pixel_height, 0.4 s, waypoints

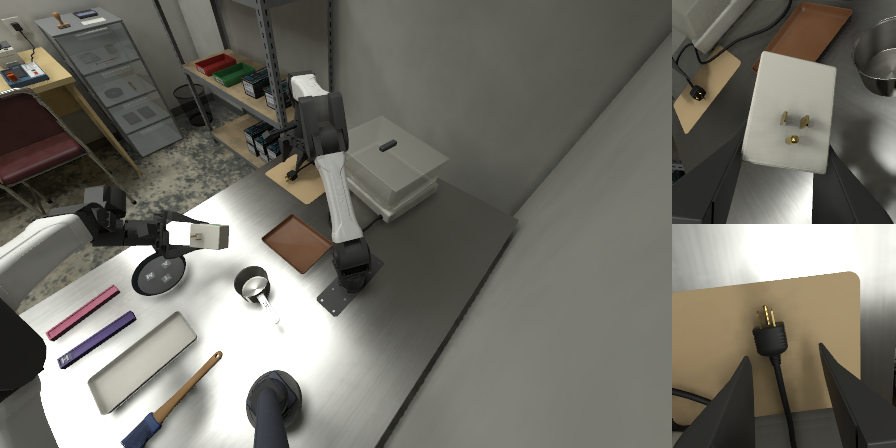R -151 579 692, -19 98 -12, -79 -8 61, 56. L -316 514 355, 76 53 37, -7 63 -77, 55. Camera 637, 0 80 60, 100 0 0

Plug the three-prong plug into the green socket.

R293174017498502497501 L202234123500500500490
